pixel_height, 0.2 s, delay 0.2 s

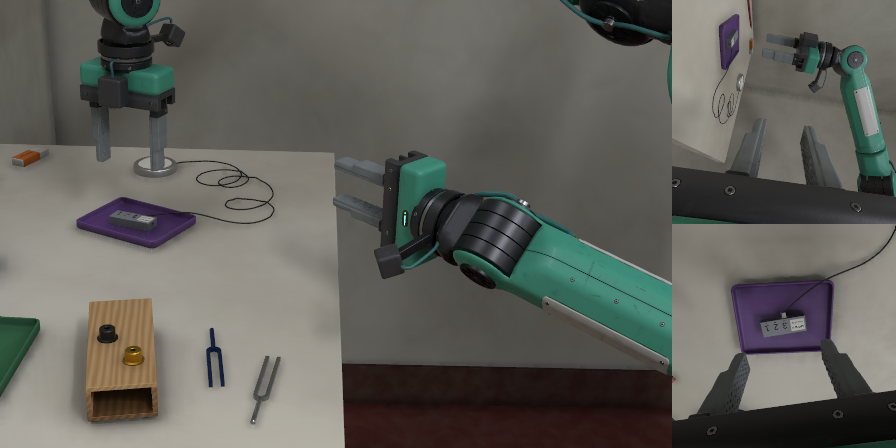R -251 481 1277, -1 100 -1, 94 0 -35, 69. L 27 435 1086, -72 0 70, 0 -100 0, 34. Camera 584, 1 41 91, 100 -3 0

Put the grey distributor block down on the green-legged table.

R129151108500500500500 L346183149
